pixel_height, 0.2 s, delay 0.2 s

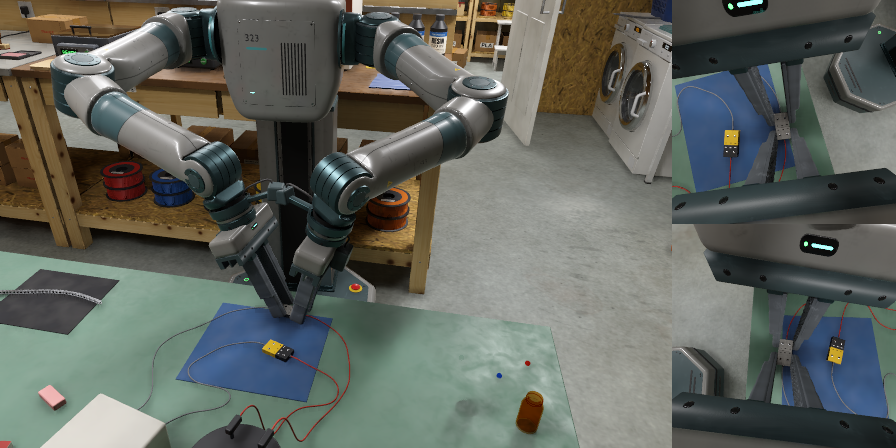R -88 557 671, 39 91 -13, -32 0 -95, 23. L -52 558 658, -25 97 9, 33 -1 94, 23. Camera 575, 1 51 86, 100 -1 0

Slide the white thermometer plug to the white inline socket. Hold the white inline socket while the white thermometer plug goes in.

R281303019500500500477 L302309018499500500477
